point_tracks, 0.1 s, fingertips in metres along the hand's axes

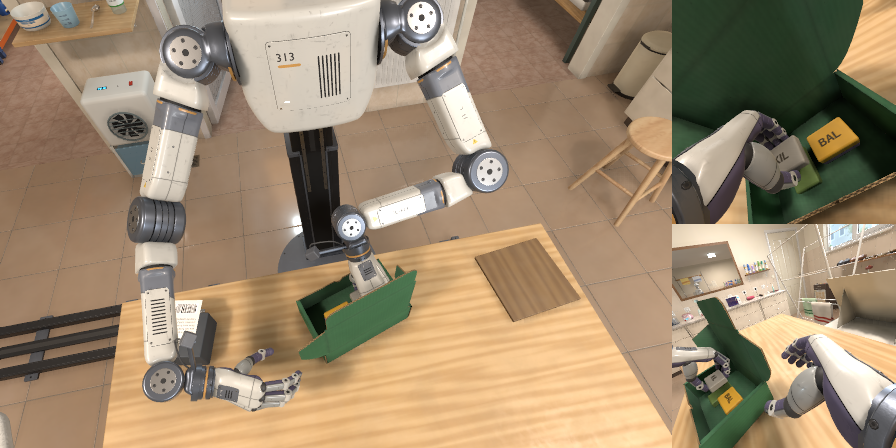R -113 293 784, 63 -14 76, 74 40 -54, 70, tips 15 4 125, 21 90 125, 4 89 126, -12 90 122, -27 92 108. L 70 188 946, 4 56 83, -46 -72 51, 43, tips 15 -13 124, 21 -71 125, 4 -71 125, -12 -74 121, -28 -66 109. Base. Camera 1762, -4 -56 -82
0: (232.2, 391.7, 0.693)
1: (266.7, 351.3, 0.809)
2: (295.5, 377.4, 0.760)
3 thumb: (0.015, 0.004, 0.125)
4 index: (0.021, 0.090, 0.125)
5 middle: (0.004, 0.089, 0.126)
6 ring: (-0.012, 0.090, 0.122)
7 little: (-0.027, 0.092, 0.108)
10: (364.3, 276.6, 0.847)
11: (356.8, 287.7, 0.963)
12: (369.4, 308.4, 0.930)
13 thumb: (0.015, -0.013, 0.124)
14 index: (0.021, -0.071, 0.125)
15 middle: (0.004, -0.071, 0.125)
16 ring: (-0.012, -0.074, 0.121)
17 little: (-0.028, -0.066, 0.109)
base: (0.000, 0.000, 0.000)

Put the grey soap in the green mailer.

0: (230.2, 398.4, 0.697)
1: (273.1, 353.8, 0.799)
2: (296.4, 388.4, 0.749)
10: (364.7, 281.6, 0.870)
11: (358.6, 294.4, 0.981)
12: (368.1, 310.1, 0.956)
13 thumb: (0.015, -0.029, 0.122)
14 index: (0.021, -0.062, 0.123)
15 middle: (0.004, -0.065, 0.124)
16 ring: (-0.012, -0.075, 0.121)
